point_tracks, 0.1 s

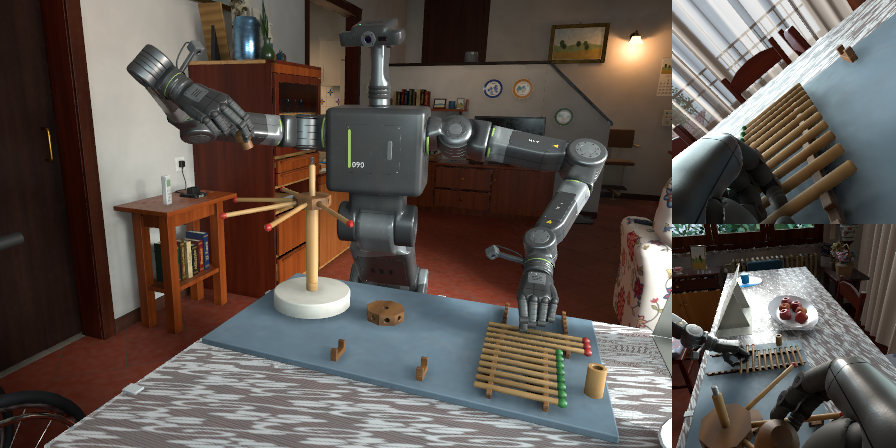R -201 -190 1015, 51 65 56, 67 11 -74, 30, tips 15 25 125, 23 69 125, 6 69 125, -10 43 56, -22 42 51. L 384 229 982, -15 99 -9, 36 13 92, 0, tips 18 -36 105, 19 -56 107, 7 -43 71, -10 -40 63, -21 -39 57. Base. Camera 476, 1 -97 -24
0: (202.5, 87.2, 0.948)
1: (234.2, 133.5, 1.033)
2: (246.4, 132.8, 0.997)
3: (0.015, 0.025, 0.125)
4: (0.023, 0.069, 0.125)
5: (0.006, 0.069, 0.125)
6: (-0.010, 0.043, 0.056)
7: (-0.022, 0.042, 0.051)
10: (529.0, 276.4, 0.993)
11: (522.4, 334.3, 0.992)
12: (522.4, 335.1, 0.973)
13: (0.018, -0.036, 0.105)
14: (0.019, -0.056, 0.107)
15: (0.007, -0.043, 0.071)
16: (-0.010, -0.040, 0.063)
17: (-0.021, -0.039, 0.057)
base: (0.000, 0.000, 0.000)

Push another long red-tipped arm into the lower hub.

0: (202.6, 87.1, 0.948)
1: (236.0, 133.4, 1.028)
2: (244.6, 132.9, 1.002)
3: (0.015, 0.037, 0.123)
4: (0.022, 0.064, 0.123)
5: (0.006, 0.063, 0.123)
10: (529.0, 276.8, 0.993)
11: (522.4, 334.6, 0.992)
12: (522.4, 335.4, 0.974)
13: (0.018, -0.041, 0.104)
14: (0.019, -0.052, 0.105)
15: (0.007, -0.043, 0.069)
16: (-0.010, -0.040, 0.061)
17: (-0.020, -0.040, 0.054)
